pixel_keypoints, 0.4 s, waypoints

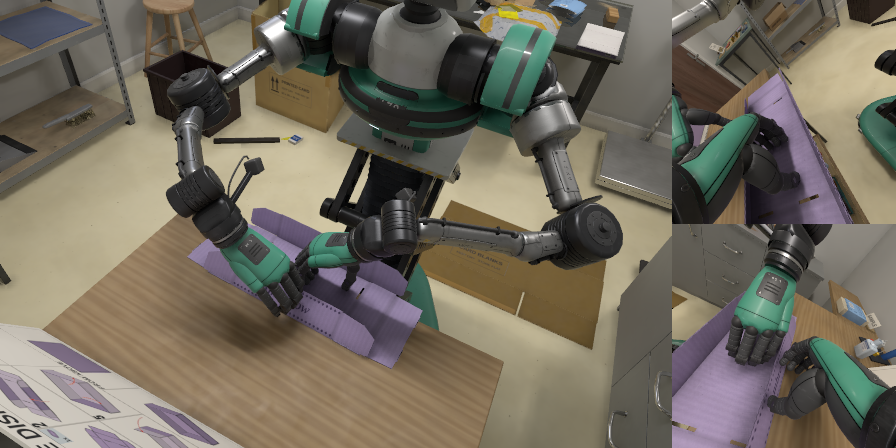R -101 105 796, 2 59 80, 83 44 -35, 50, tips 16 14 124, 22 79 125, 4 79 125, -12 80 122, -27 82 109. L -12 97 853, -8 71 70, 90 35 -25, 50, tips 15 -14 125, 20 -79 126, 4 -80 126, -12 -80 122, -27 -82 109. Base. Camera 688, 8 -70 -71

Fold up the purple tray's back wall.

R404527448406581450436608445t499500500i499500500m501500500r500500500l500500500 L498514507511594505475570507t500500499i501498500m500500500r500500500l500500500 B500500500
